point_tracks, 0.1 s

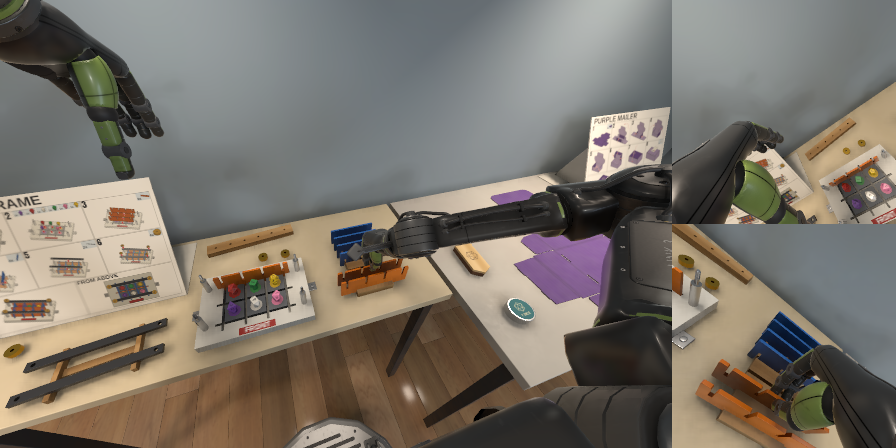R 91 104 605, 0 75 67, -29 -64 71, 1, tips 15 39 124, 24 55 126, 6 55 125, -10 41 63, -21 39 57. L -245 -98 294, 0 74 67, 29 65 -71, 96, tips 15 12 123, 21 -106 124, 4 -106 125, -13 -107 122, -28 -104 102. Base. Camera 550, 0 -74 -68
0: (376.0, 229.6, 0.525)
1: (372.2, 266.6, 0.598)
2: (369.0, 260.5, 0.613)
3: (0.015, 0.039, 0.124)
4: (0.024, 0.055, 0.126)
5: (0.006, 0.055, 0.125)
6: (-0.010, 0.041, 0.063)
7: (-0.021, 0.039, 0.057)
10: (63.3, 16.4, 0.213)
11: (122.3, 166.6, 0.253)
12: (150.4, 127.7, 0.334)
13: (0.015, 0.012, 0.123)
14: (0.021, -0.106, 0.124)
15: (0.004, -0.106, 0.125)
16: (-0.013, -0.107, 0.122)
17: (-0.028, -0.104, 0.102)
base: (0.000, 0.000, 0.000)

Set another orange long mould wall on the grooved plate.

0: (375.8, 228.3, 0.523)
1: (372.0, 265.6, 0.595)
2: (368.8, 259.6, 0.610)
3: (0.016, 0.052, 0.120)
4: (0.022, 0.047, 0.123)
5: (0.005, 0.050, 0.122)
6: (-0.010, 0.041, 0.060)
7: (-0.020, 0.040, 0.054)
10: (62.9, 16.2, 0.212)
11: (122.1, 166.7, 0.252)
12: (150.2, 127.7, 0.334)
